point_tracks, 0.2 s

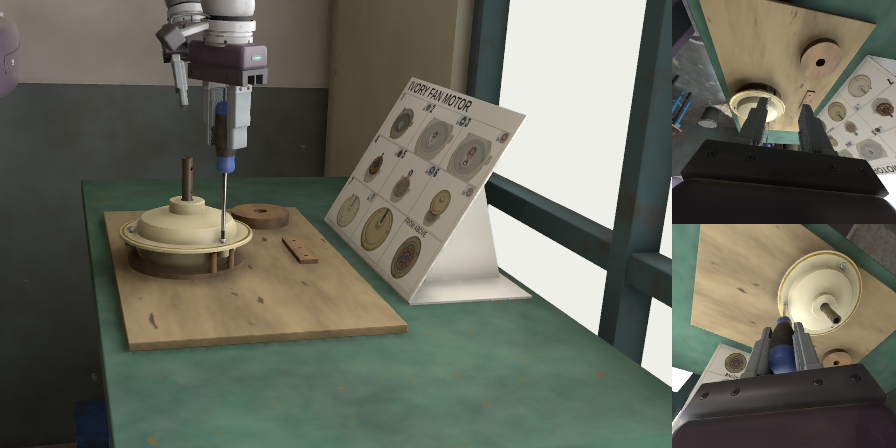R -144 -114 1168, -5 96 28, -81 -20 55, 27. L -220 -202 1442, 15 98 -14, 96 -11 27, 42. Base. Camera 1238, 6 -96 -27
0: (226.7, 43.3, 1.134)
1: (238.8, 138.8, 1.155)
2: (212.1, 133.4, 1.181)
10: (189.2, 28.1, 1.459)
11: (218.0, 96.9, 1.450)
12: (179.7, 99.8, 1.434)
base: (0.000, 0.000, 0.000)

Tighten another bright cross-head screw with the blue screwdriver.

0: (226.5, 44.7, 1.134)
1: (227.0, 139.1, 1.158)
2: (222.3, 136.2, 1.176)
10: (189.4, 28.1, 1.458)
11: (218.2, 97.0, 1.450)
12: (180.0, 99.8, 1.433)
